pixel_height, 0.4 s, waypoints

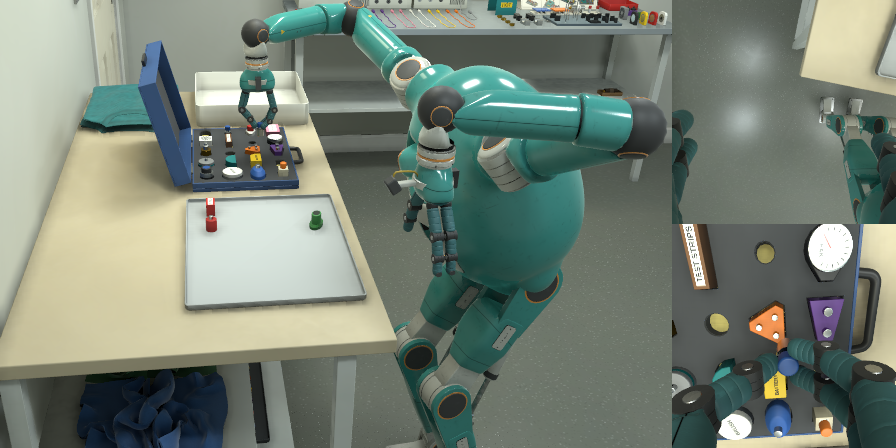R -177 713 1922, 3 100 -1, 99 -2 16, 6, tips 0 -12 146, 12 11 147, -12 11 147. L 172 615 1111, -1 100 0, -30 0 95, 126, tips 0 75 145, 12 -74 147, -12 -74 147. Base. Camera 827, 2 46 89, 100 -4 0

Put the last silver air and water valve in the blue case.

R250122084501500501494t500505497i500496499m500495498 L425243211500500500500
